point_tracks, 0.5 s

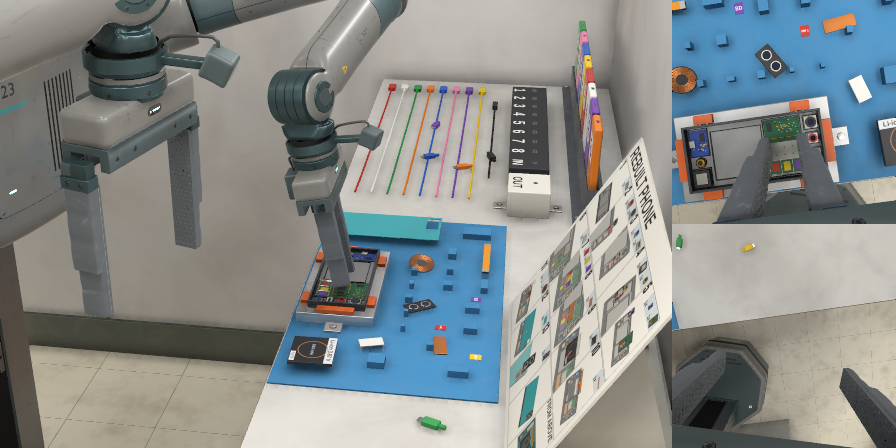R -171 37 961, 1 90 44, -43 40 -81, 128. L 9 65 1496, 21 89 40, -16 43 -89, 29. Base. Camera 768, -1 -90 -44
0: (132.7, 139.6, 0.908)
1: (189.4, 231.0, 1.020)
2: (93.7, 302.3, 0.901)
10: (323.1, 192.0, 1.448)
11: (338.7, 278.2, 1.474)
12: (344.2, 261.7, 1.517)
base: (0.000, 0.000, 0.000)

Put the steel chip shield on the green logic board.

0: (132.7, 139.3, 0.908)
1: (189.5, 230.7, 1.021)
2: (93.9, 302.1, 0.901)
10: (323.2, 195.0, 1.450)
11: (339.2, 279.7, 1.480)
12: (343.7, 265.7, 1.516)
